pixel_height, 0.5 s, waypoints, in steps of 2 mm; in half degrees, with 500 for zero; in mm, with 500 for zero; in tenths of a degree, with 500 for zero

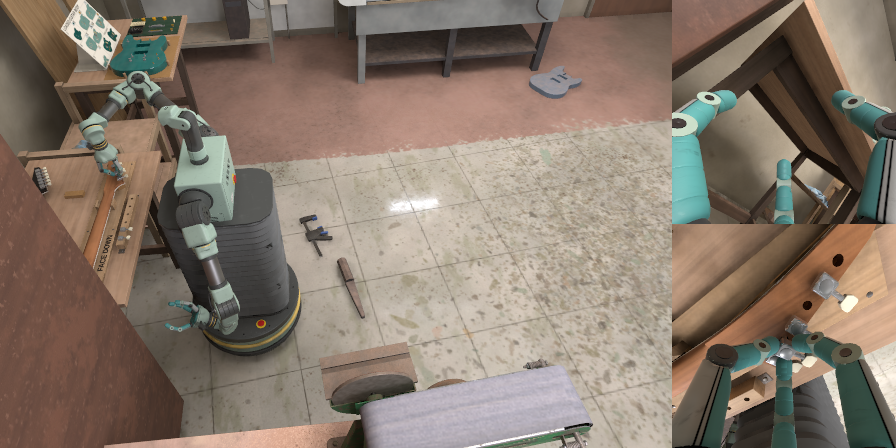R -1001 1414 1563, 3 100 3, 85 -4 53, 16, tips 0 -14 146, 16 9 147, -13 8 146. L -718 1710 1040, -82 -57 -6, 56 -82 11, 104, tips 0 60 146, 52 -30 147, -52 -30 147. Base. Camera 2339, -2 75 66, 100 3 0

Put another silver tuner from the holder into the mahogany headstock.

R115171463500500500516t500490500i506503500m493504500 L172310315500500500501t500500500i500500500m500500500 B500500500
